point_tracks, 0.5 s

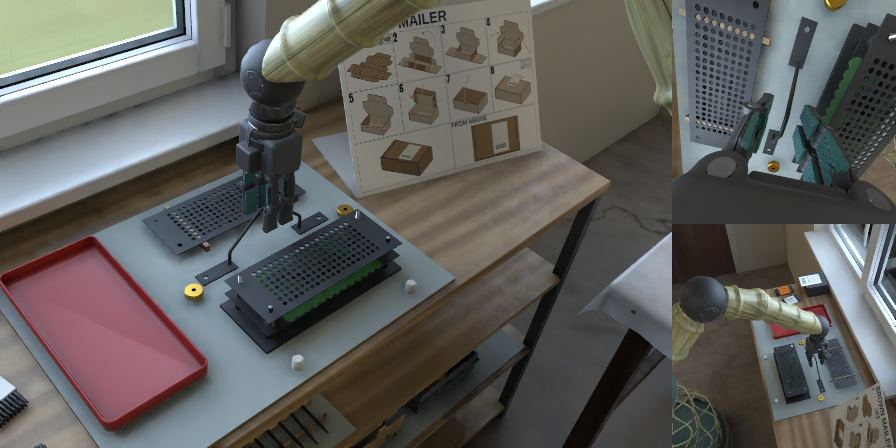R -104 -24 1083, -10 75 66, 67 54 -51, 38. Base. Camera 798, 9 -74 -66
0: (269.5, 142.0, 1.004)
1: (254.7, 197.1, 1.097)
2: (278.6, 217.1, 1.068)
base: (0.000, 0.000, 0.000)

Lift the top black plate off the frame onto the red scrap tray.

0: (270.6, 127.9, 0.988)
1: (247.6, 178.4, 1.092)
2: (288.5, 212.1, 1.042)
